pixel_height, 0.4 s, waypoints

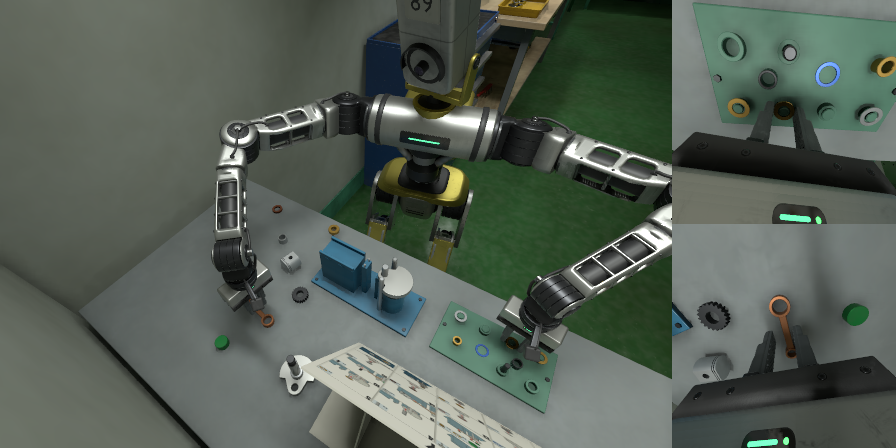R -237 707 369, 0 100 0, -68 0 -73, 26. L 366 736 276, 0 100 0, -73 0 69, 28. Base. Camera 764, -4 75 66, 100 5 0

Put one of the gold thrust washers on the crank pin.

L514336047500500500495 B500500500
